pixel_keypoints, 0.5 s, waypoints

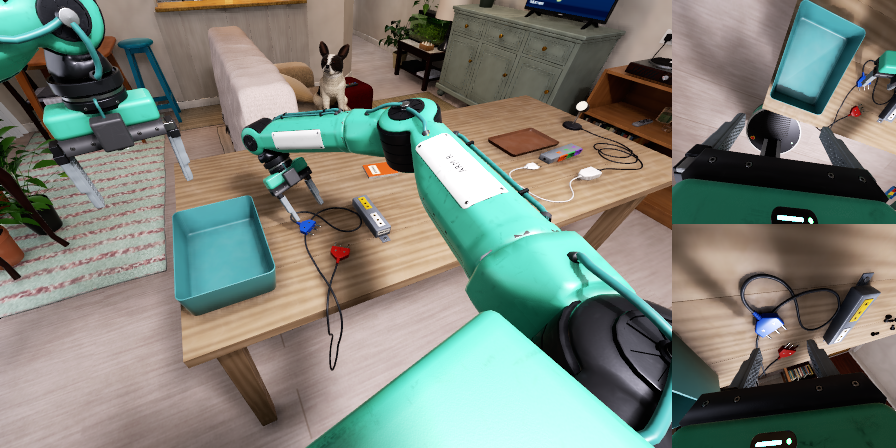R -75 -41 777, 49 80 34, 77 -58 25, 66. L -283 -59 437, 0 72 69, 84 -38 40, 110. Camera 583, 0 -72 -69

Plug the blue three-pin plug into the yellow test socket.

R442428516458499495477471534 L264317500354419500257461500
